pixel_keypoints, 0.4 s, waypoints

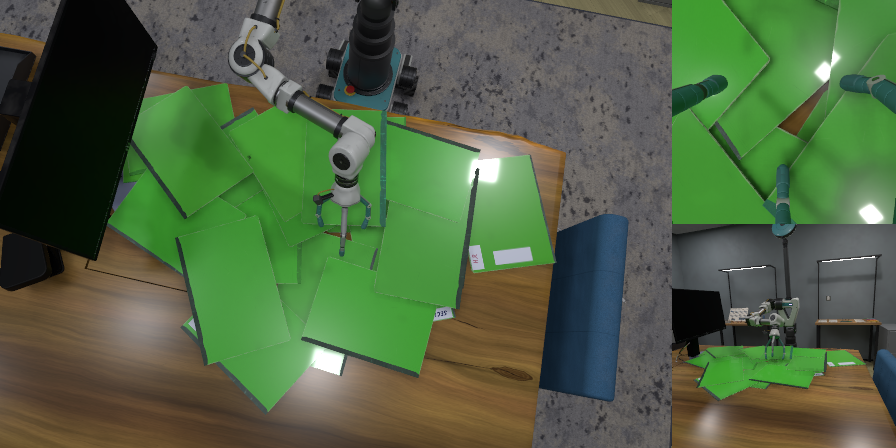R 18 28 1412, -4 68 73, 3 -73 68, 125, tips 0 -69 200, 60 34 200, -60 33 199. Base. Camera 1418, 1 -25 -97

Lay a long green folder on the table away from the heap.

R502433513494508512502452514t500500500i501501500m500503500
